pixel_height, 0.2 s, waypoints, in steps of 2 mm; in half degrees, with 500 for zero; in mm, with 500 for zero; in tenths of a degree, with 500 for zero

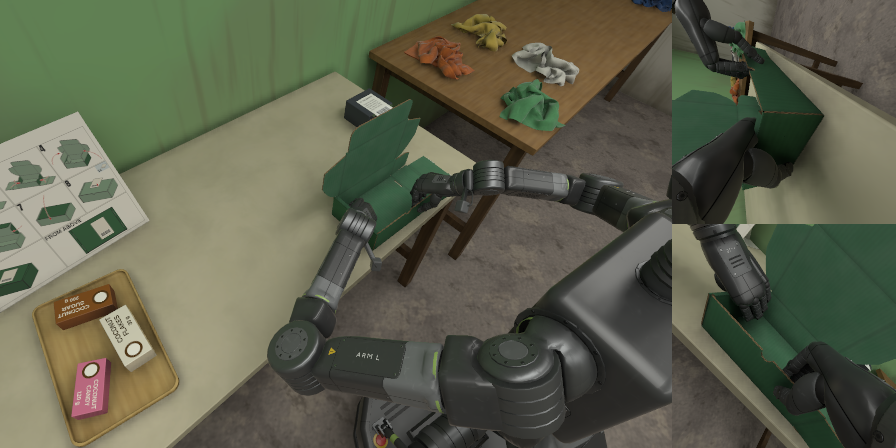R 307 812 696, -9 99 6, -85 -11 52, 0, tips 16 39 123, 22 52 126, 3 47 124, -13 47 122, -28 49 110. L 118 844 644, -40 82 41, -75 -4 -66, 9, tips 14 -40 124, 20 -65 124, 4 -62 124, -12 -62 121, -28 -65 109. Base. Camera 1644, 8 79 61, 100 -10 0

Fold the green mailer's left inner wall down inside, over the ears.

R416211407499500497501t505537479i496475487m503491495l500500500 L346226396502501503502t500500500i500498500m500499500r500499500l500499500 B500500500
